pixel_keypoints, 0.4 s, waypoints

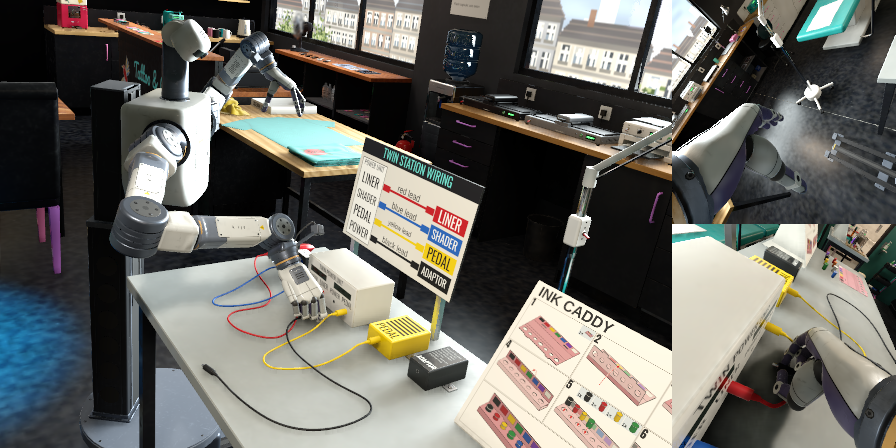R -51 220 1470, 10 88 47, 53 35 -77, 1, tips 18 34 106, 19 56 108, 6 45 63, -10 43 56, -22 41 51. L -176 -369 2071, -11 93 35, -99 -12 1, 96, tips 15 12 123, 21 -106 124, 4 -106 125, -13 -107 122, -28 -104 102. Base. Camera 726, 11 -93 -35

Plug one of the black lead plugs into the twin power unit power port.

R471576500474637503480645498t500495501i498511500m500498510r500497509l501498506 L448275500 B500500500
